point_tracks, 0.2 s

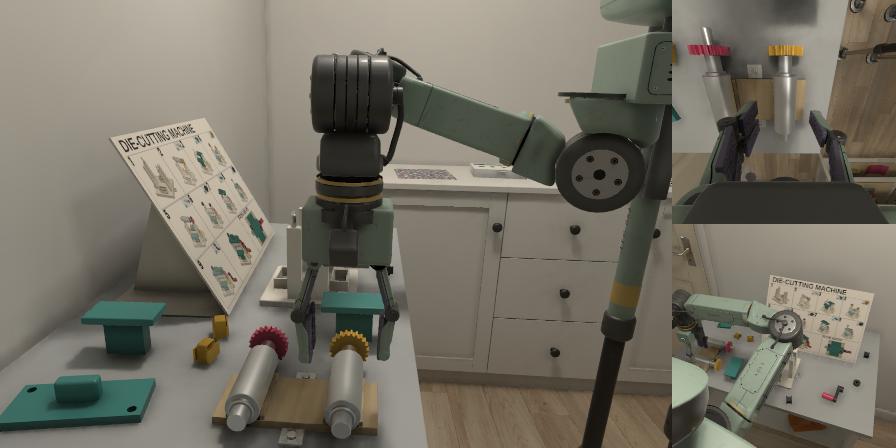R 10 121 493, -2 96 28, 100 4 -7, 66. Base. Camera 1118, 2 -96 -28
0: (347.1, 228.6, 0.460)
1: (303.3, 337.0, 0.496)
2: (386.0, 341.6, 0.490)
base: (0.000, 0.000, 0.000)

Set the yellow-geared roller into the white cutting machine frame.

0: (347.4, 247.0, 0.466)
1: (304.1, 352.8, 0.502)
2: (385.8, 357.5, 0.496)
